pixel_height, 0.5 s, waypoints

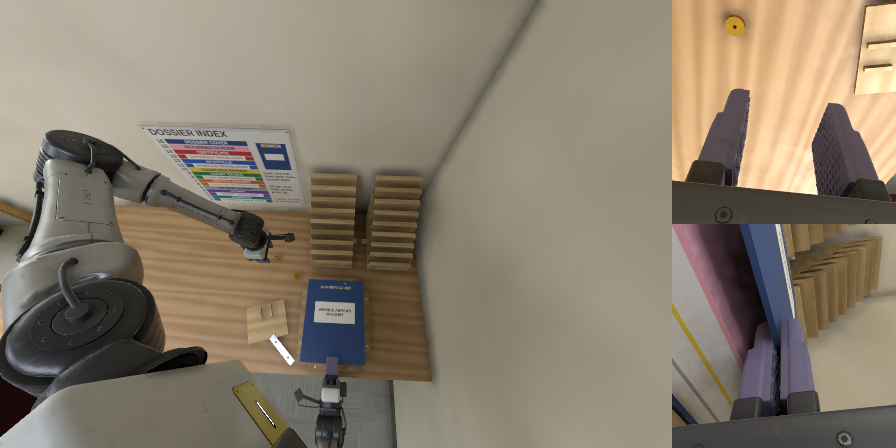R -12 868 -51, 4 6 100, 0 -100 6, 2. L -238 712 269, 0 100 0, -5 0 -100, 44. Base. Head 42 62. Camera 950, 0 88 47, 100 0 0

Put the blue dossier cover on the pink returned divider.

R331359088498500500518 L265268214501514501500 B500500500
